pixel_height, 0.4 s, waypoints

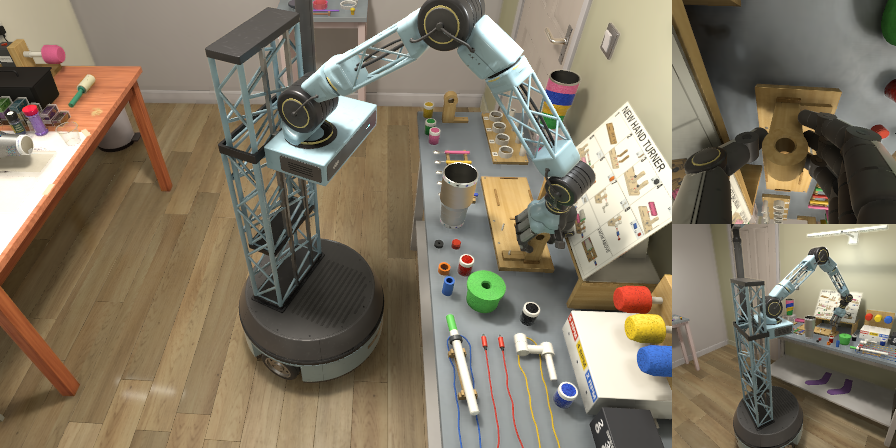R 536 1025 959, 7 96 27, -100 5 9, 44, tips 0 -33 176, 30 26 177, 0 35 179, -30 26 178. Base. Camera 1132, -2 70 71, 100 3 0

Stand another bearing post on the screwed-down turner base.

R538237106500500500518t500490500i500513500m500507499r500513500
